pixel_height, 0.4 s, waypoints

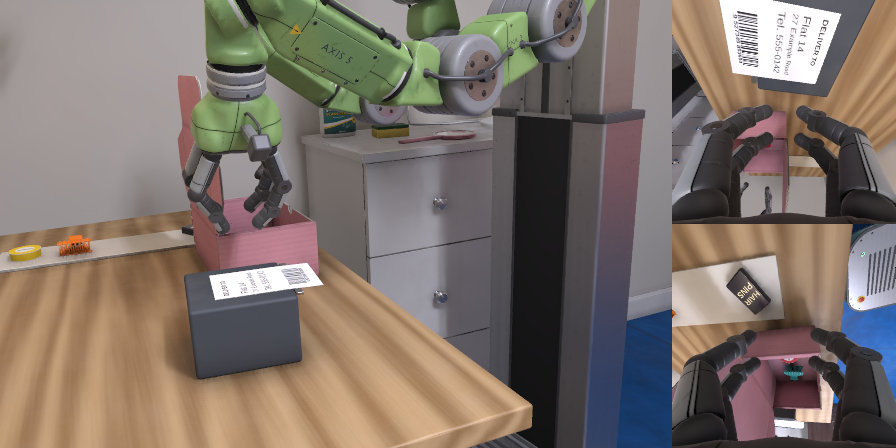R -182 187 1064, -6 96 -26, 97 11 20, 60, tips 18 -38 147, 18 38 147, -18 38 147, -18 -37 146. L -124 170 690, -13 94 32, -92 0 -38, 26, tips 18 21 146, 18 -21 146, -18 -21 146, -18 21 146. Base. Camera 310, -1 27 96, 100 5 0

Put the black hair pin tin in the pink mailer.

R221173112495450487499t500500500i500500500m500500500r500500500 L236211140500500500499i500500500m500500500r500500500 B500500500
